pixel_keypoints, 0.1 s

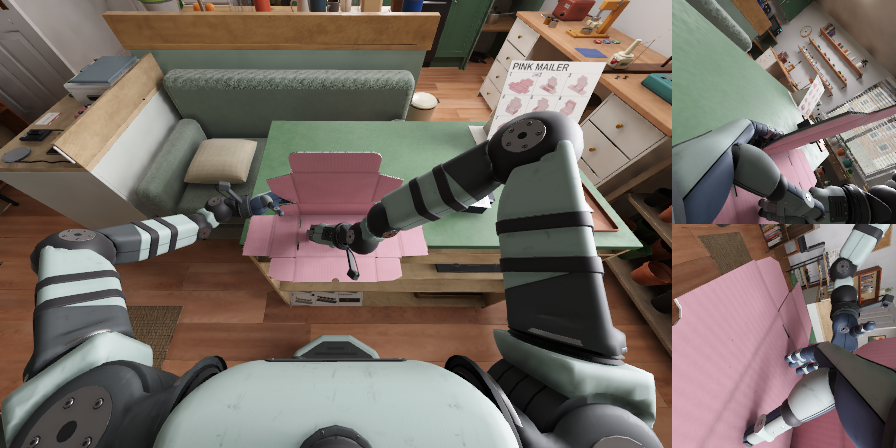R -24 48 658, 9 15 98, -97 -22 12, 81, tips 12 -11 103, 17 90 104, 4 91 105, -11 90 102. L -120 -55 608, 89 27 -37, -46 55 -70, 81, tips 13 10 103, 18 -89 104, 4 -88 105, -9 -92 102. Base. Head 0 57. Camera 1442, 0 -54 -84

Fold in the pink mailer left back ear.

R485518508508530505476518508t501501501i503496502m499499500 L422468496444498495466471496t500500500i500500500m499501501r498503501
